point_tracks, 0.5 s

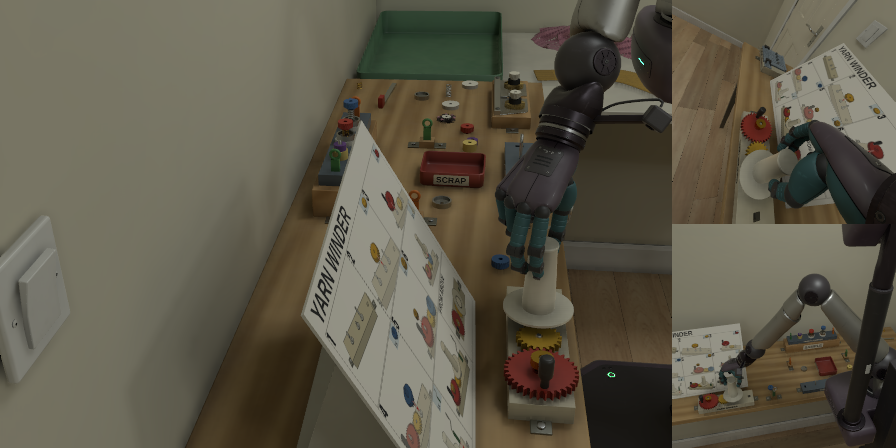R 248 40 1053, 4 88 48, -63 39 -67, 40, tips 15 18 124, 25 73 125, 6 72 124, -10 42 56, -22 42 52. Base. Camera 673, -3 -88 -48
0: (547.7, 165.8, 0.996)
1: (551.9, 246.2, 1.073)
2: (528.3, 266.9, 1.033)
3: (0.015, 0.018, 0.124)
4: (0.025, 0.073, 0.125)
5: (0.006, 0.072, 0.124)
6: (-0.010, 0.042, 0.056)
7: (-0.022, 0.042, 0.052)
base: (0.000, 0.000, 0.000)

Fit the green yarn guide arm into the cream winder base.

0: (552.3, 131.5, 0.975)
1: (557.8, 214.5, 1.055)
2: (530.5, 237.3, 1.010)
3: (0.015, 0.015, 0.124)
4: (0.024, 0.078, 0.125)
5: (0.006, 0.078, 0.125)
6: (-0.010, 0.041, 0.064)
7: (-0.021, 0.038, 0.058)
